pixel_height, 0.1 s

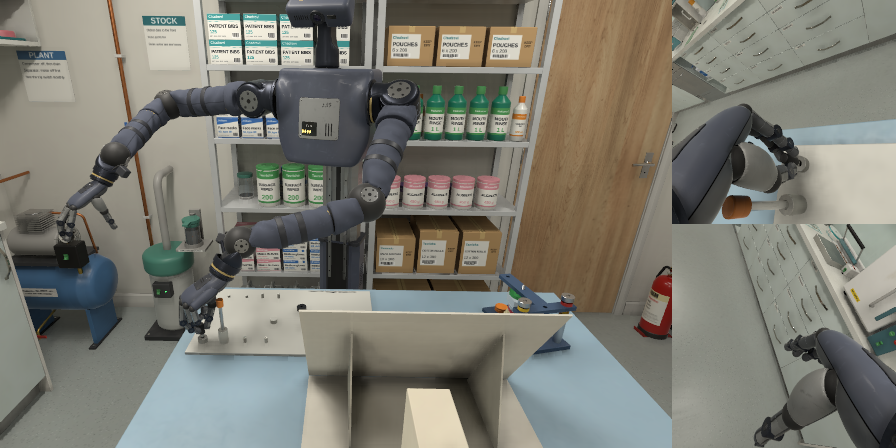R -676 430 1024, 0 100 0, -70 0 -71, 96, tips 15 -12 123, 21 106 124, 4 106 125, -13 107 122, -28 104 102. L -309 562 778, 0 100 0, 87 0 49, 5, tips 14 -35 125, 25 -53 126, 6 -56 125, -10 -40 61, -21 -39 56. Base. Camera 615, 0 37 93, 100 -1 0

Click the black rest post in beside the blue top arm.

R090230185t500500500 L199319067500500500495t502491498i498506498m500503499r500500498l501499499 B500500500
